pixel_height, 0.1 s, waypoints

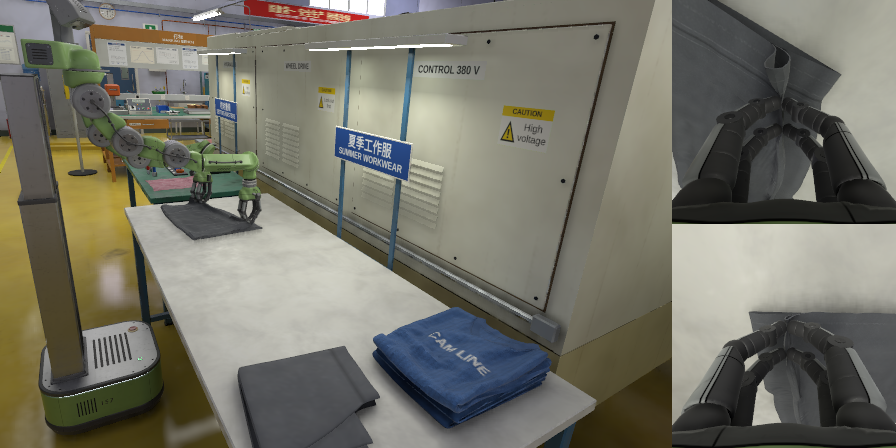R -350 618 1792, 0 100 0, -78 0 -62, 0, tips 18 -3 147, 18 11 147, -18 10 147, -18 -4 147. L -643 620 2043, -10 99 -13, 52 17 84, 0, tips 17 4 147, 18 -11 148, -18 -10 147, -18 6 148. Base. Camera 667, 2 33 94, 100 -5 0

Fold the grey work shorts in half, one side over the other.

R252219040501500500500t500527482i500461475m500462474r500539471 L202200040500501499500t501471481i500541473m500540473r500459470 B500500500
